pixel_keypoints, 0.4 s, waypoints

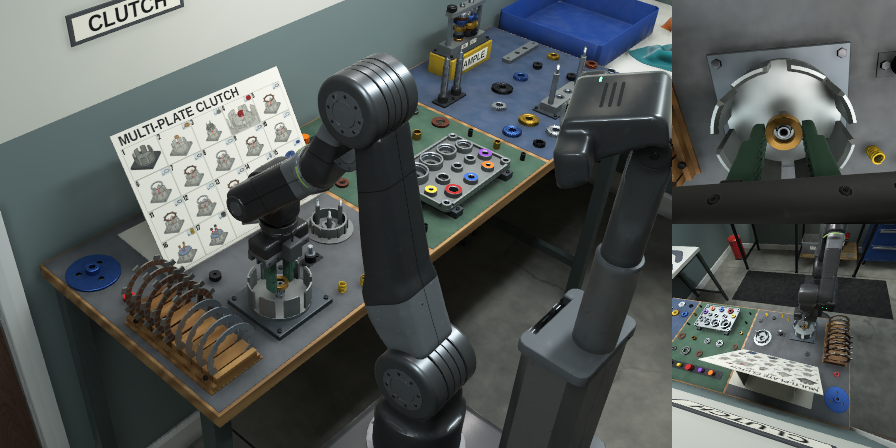R -105 105 1515, -3 78 62, 67 -45 59, 33. Base. Camera 1945, 2 -79 -62

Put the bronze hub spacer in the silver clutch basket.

R442525512431610509455585513 B500500500
